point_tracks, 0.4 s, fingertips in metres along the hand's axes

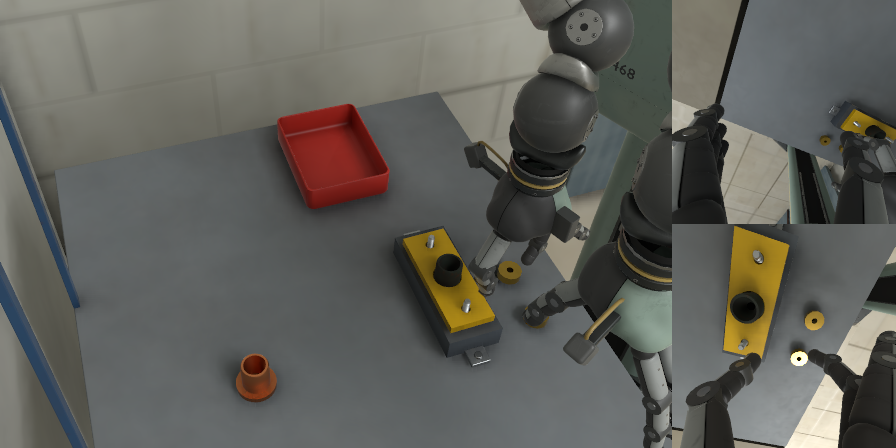R 201 52 910, -2 68 73, 77 -46 45, 54, tips 0 -36 145, 23 100 132, 0 35 147, -23 103 129. L 238 127 703, -2 67 74, -65 -57 50, 126, tips 0 76 145, 23 -74 147, 0 -74 147, -23 -74 147. Base. Camera 785, 2 -67 -74
0: (529.4, 195.1, 0.822)
1: (486.5, 283.3, 0.894)
2: (528.9, 252.8, 0.926)
3 thumb: (0.000, -0.036, 0.145)
4 index: (0.023, 0.100, 0.132)
5 middle: (0.000, 0.035, 0.147)
6 ring: (-0.023, 0.103, 0.129)
10: (640.9, 282.5, 0.614)
11: (536.8, 313.1, 0.740)
12: (669.9, 421.6, 0.667)
13 thumb: (0.000, 0.076, 0.145)
14 index: (0.023, -0.074, 0.147)
15 middle: (0.000, -0.074, 0.147)
16 ring: (-0.023, -0.074, 0.147)
base: (0.000, 0.000, 0.000)

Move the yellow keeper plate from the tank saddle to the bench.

0: (476.8, 174.7, 0.825)
1: (428.8, 260.4, 0.900)
2: (491.8, 238.0, 0.926)
3 thumb: (0.000, -0.043, 0.145)
4 index: (0.023, 0.103, 0.130)
5 middle: (0.000, 0.040, 0.147)
10: (639.7, 282.3, 0.615)
11: (536.0, 313.1, 0.741)
12: (668.9, 421.4, 0.667)
